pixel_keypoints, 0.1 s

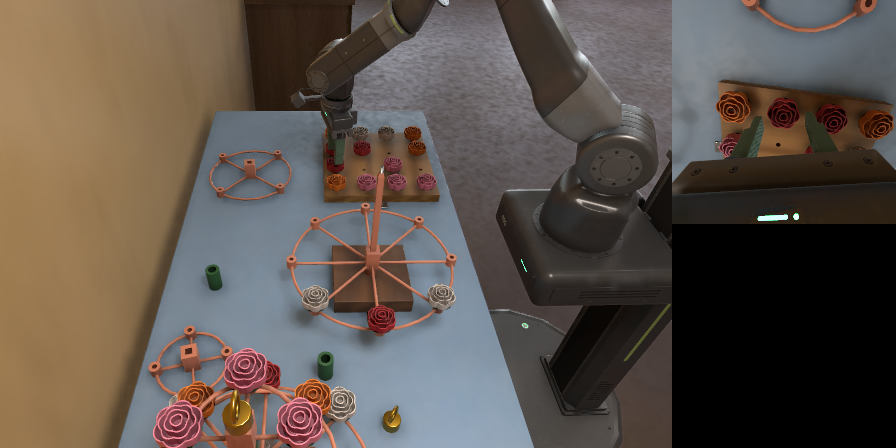R -1 -173 1146, -2 73 68, -26 -66 70, 52. Base. Camera 727, 2 -73 -68

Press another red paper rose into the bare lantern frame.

R500334510502412512496389507 B500500500
